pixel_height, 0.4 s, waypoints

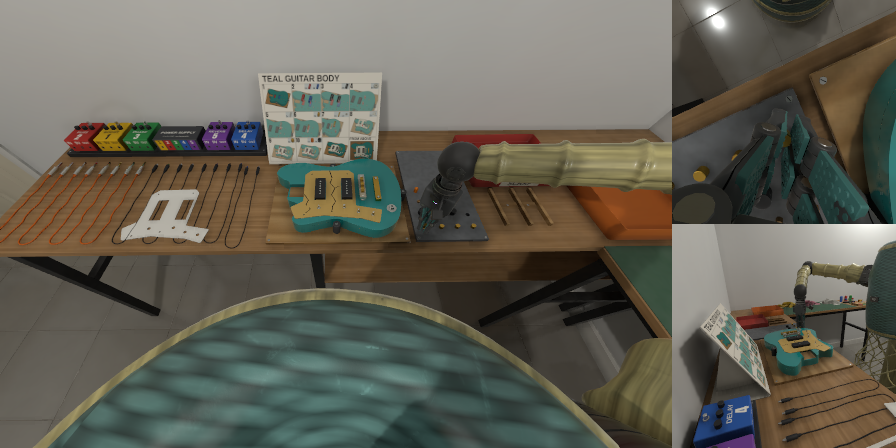R 271 585 413, 0 100 -1, -76 1 65, 8. Base. Head 7 55. Camera 636, 0 82 57, 100 0 0

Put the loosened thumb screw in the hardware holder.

R426222037500500500492 B500500500 E500500
